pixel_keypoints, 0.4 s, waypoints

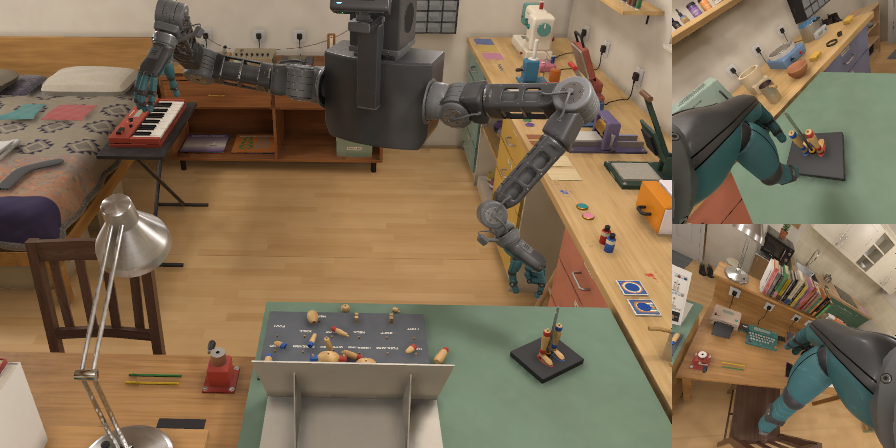R -455 -325 1640, 0 85 52, -41 48 -78, 96, tips 15 -12 123, 21 106 124, 4 106 125, -13 107 122. L 496 174 1626, 6 91 40, -87 -15 48, 24, tips 15 -20 124, 15 -74 126, 6 -44 74, -10 -40 66. Base. Camera 1186, 0 -85 -52

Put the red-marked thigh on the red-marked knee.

R320246500t500500500 L691537500678596501698601499t500500500i500500500m500500499r500500500 B423469432
